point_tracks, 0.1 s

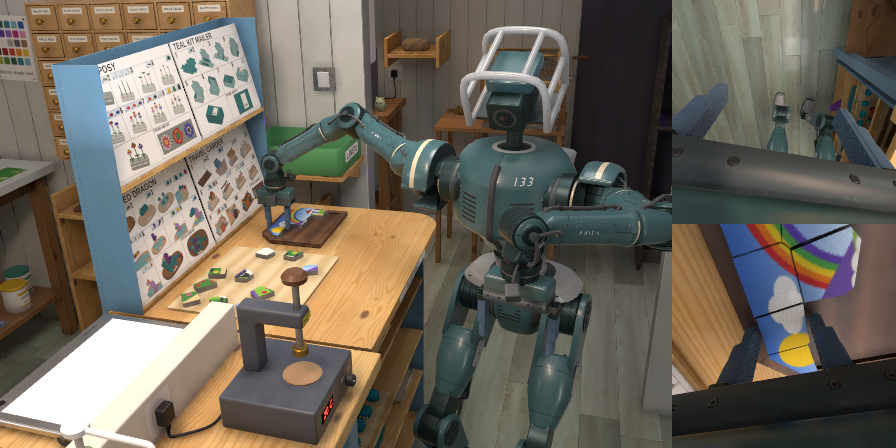R -181 1 2209, 5 92 39, 94 9 -32, 52. L 316 198 1220, 5 92 39, -82 -18 54, 110. Base. Camera 886, -5 -92 -39
0: (274.6, 187.7, 2.162)
1: (267.4, 222.2, 2.221)
2: (288.3, 224.2, 2.197)
10: (518.8, 275.2, 1.173)
11: (480.7, 326.4, 1.255)
12: (552.0, 346.6, 1.184)
base: (0.000, 0.000, 0.000)

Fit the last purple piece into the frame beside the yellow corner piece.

0: (274.3, 184.5, 2.158)
1: (267.1, 219.2, 2.216)
2: (288.1, 221.1, 2.193)
